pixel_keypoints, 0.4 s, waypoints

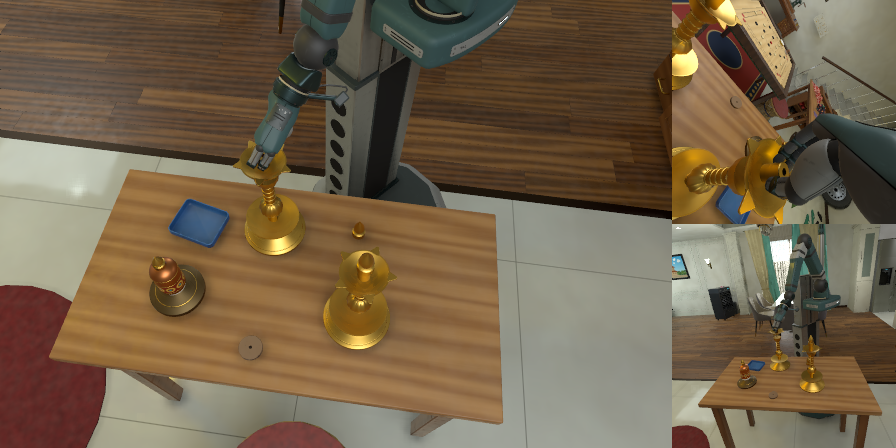R -141 -127 927, -37 36 85, -38 78 -50, 15, tips 15 29 124, 21 60 126, 4 58 125. Base. Camera 1033, 2 -49 -87

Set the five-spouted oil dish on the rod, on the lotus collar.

R446366528431407521427418529t501518494i499488496m500493497 B500500500
